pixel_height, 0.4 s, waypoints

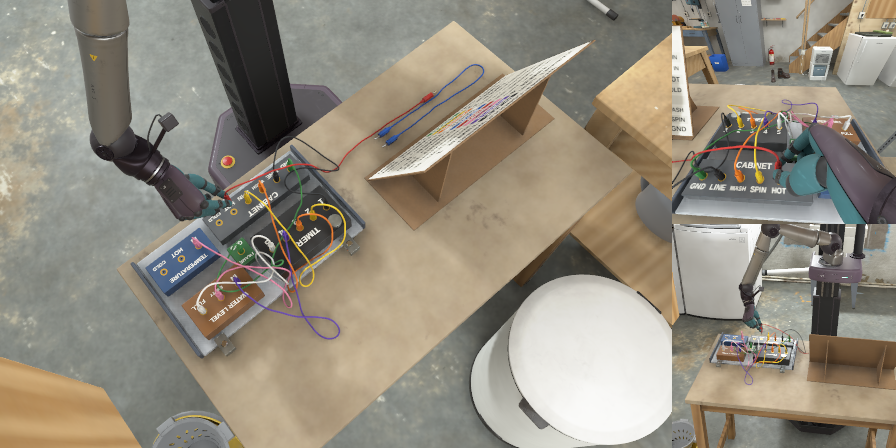R -278 1058 498, 51 82 26, 43 3 -90, 0, tips 16 38 125, 16 58 127, 6 45 63, -10 43 56, -22 42 51. Base. Camera 1149, -5 92 38, 100 5 0

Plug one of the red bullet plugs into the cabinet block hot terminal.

R224202072500500499500t501511497i501486495m500500500r500500500l500500500 B500500500
